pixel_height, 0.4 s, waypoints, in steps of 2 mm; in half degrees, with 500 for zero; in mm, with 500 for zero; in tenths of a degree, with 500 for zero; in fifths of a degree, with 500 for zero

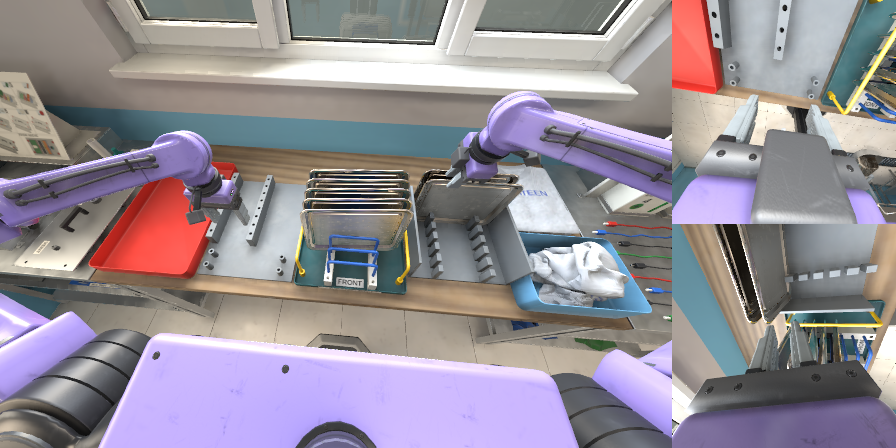R 300 423 400, 1 96 29, -5 29 -95, 21. L -277 489 325, 0 100 0, 100 0 -9, 70. Base. Head 5 58. Camera 1530, 0 85 53, 100 0 0

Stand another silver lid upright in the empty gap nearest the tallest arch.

R488170548502503499507 L229217520 B500500500
